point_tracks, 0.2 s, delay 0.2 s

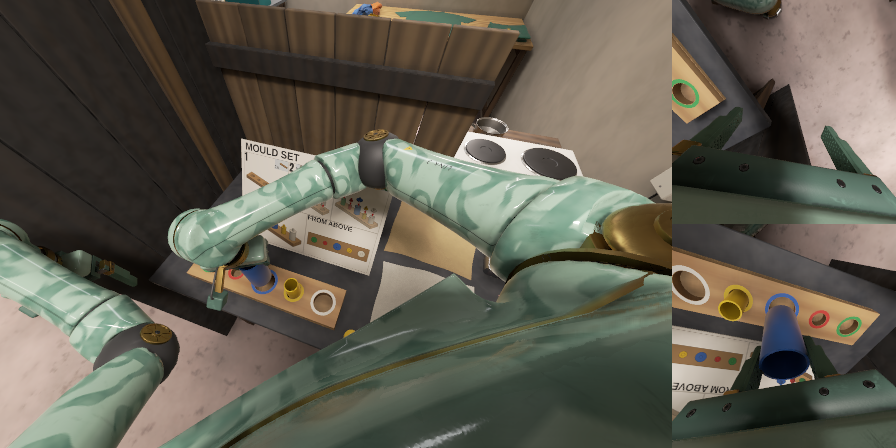R -193 90 515, -4 34 94, -98 15 -10, 53. L -521 152 496, 0 57 82, -89 38 -26, 110. Base. Head -28 55. Camera 626, 0 -57 -82
0: (230.6, 250.1, 0.403)
1: (267.2, 259.3, 0.519)
2: (234.7, 264.6, 0.512)
10: (41.0, 270.4, 0.397)
11: (64.1, 306.0, 0.479)
12: (132.5, 278.7, 0.513)
base: (0.000, 0.000, 0.000)
head: (-0.483, 0.964)

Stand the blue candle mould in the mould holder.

0: (238.1, 257.8, 0.431)
1: (269.8, 265.2, 0.548)
2: (241.4, 269.9, 0.540)
10: (41.1, 270.4, 0.397)
11: (64.2, 306.0, 0.478)
12: (132.6, 278.8, 0.513)
